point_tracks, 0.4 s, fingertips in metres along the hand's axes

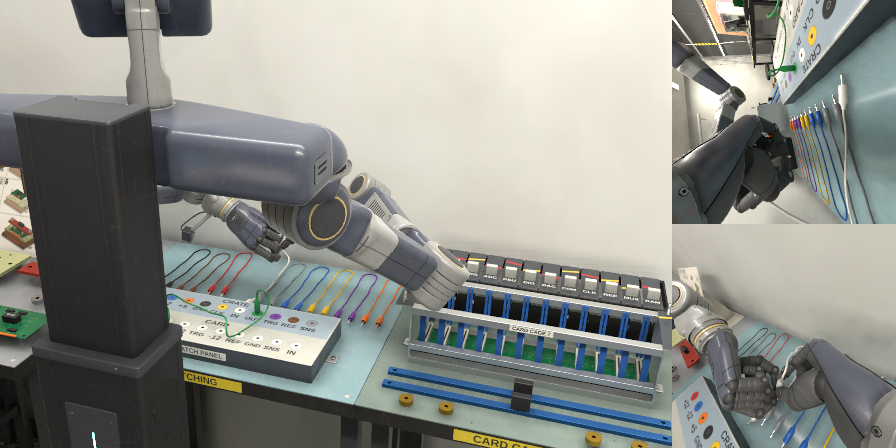R -112 36 1594, -75 66 6, -13 -24 96, 0, tips 10 36 124, 17 55 126, 6 45 63, -10 42 56, -22 42 51. L -120 65 1601, 74 47 49, -34 -37 86, 0, tips 18 -38 107, 21 -51 108, 7 -45 63, -10 -43 56, -22 -42 51. Base. Camera 787, 1 -92 -39
0: (324.7, 203.3, 1.586)
1: (283.7, 240.9, 1.584)
2: (283.1, 238.5, 1.604)
3 thumb: (0.010, 0.036, 0.124)
4 index: (0.017, 0.055, 0.126)
5 middle: (0.006, 0.045, 0.063)
6 ring: (-0.010, 0.042, 0.056)
7 little: (-0.022, 0.042, 0.051)
10: (235.8, 227.1, 1.542)
11: (278.6, 250.7, 1.609)
12: (281.1, 254.4, 1.592)
13 thumb: (0.018, -0.038, 0.107)
14 index: (0.021, -0.051, 0.108)
15 middle: (0.007, -0.045, 0.063)
16 ring: (-0.010, -0.043, 0.056)
17 little: (-0.022, -0.042, 0.051)
base: (0.000, 0.000, 0.000)

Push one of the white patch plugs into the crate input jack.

0: (324.7, 203.2, 1.586)
1: (283.7, 240.9, 1.584)
2: (283.1, 238.5, 1.604)
3 thumb: (0.018, 0.065, 0.111)
4 index: (0.022, 0.025, 0.110)
6 ring: (-0.011, 0.043, 0.056)
7 little: (-0.021, 0.041, 0.051)
10: (235.6, 227.0, 1.542)
11: (278.1, 250.2, 1.611)
12: (281.3, 254.9, 1.590)
13 thumb: (0.018, -0.030, 0.107)
14 index: (0.018, -0.061, 0.109)
15 middle: (0.007, -0.044, 0.065)
16 ring: (-0.010, -0.042, 0.058)
17 little: (-0.022, -0.041, 0.052)
